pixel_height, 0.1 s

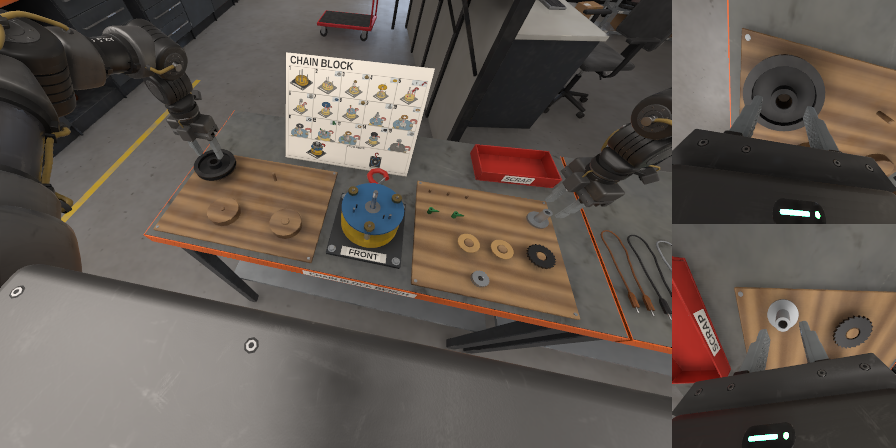R 583 511 366, 0 100 0, 4 0 -100, 42. L -391 513 568, 0 100 0, 98 0 -22, 58. Base. Camera 587, 0 86 52, 100 0 0

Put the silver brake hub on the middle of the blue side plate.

R554206070 L208152074 B500500500
